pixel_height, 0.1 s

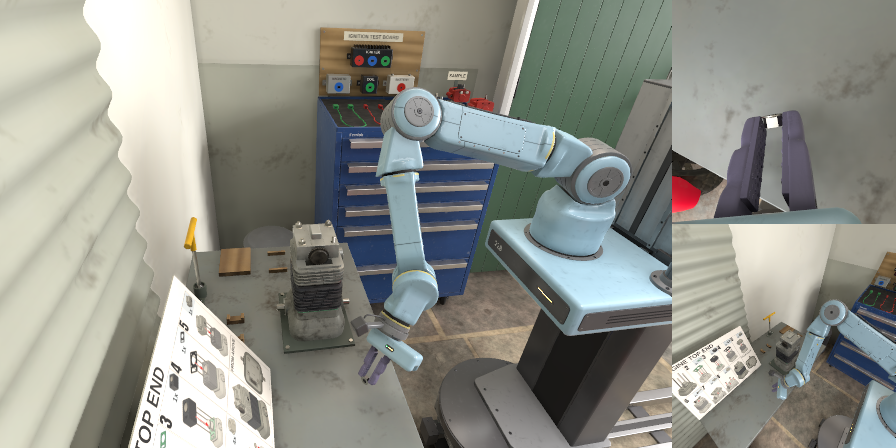R 91 640 518, -45 78 -44, -72 -2 69, 14. Camera 691, 2 51 86, 100 -5 0

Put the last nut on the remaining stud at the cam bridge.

R368362079512479494486
